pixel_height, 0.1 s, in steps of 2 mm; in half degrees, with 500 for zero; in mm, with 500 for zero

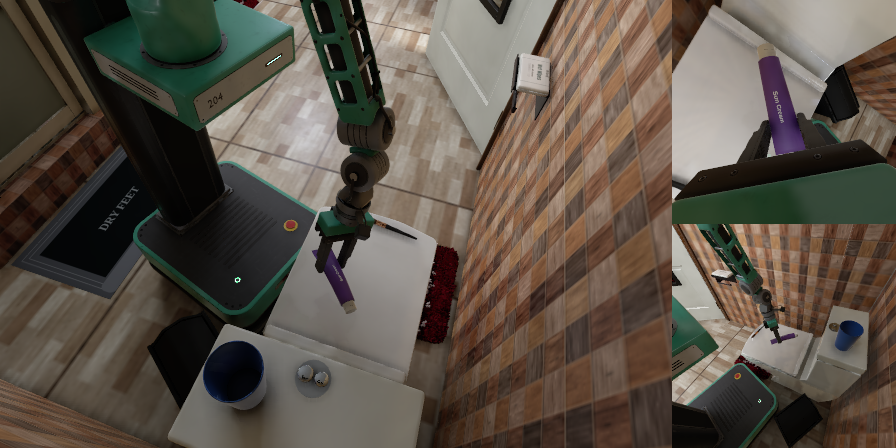R 14 772 425, -22 94 -26, -87 -31 -37, 45. Camera 1352, 3 82 57, 100 -3 0

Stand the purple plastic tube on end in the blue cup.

R327258309500485516496
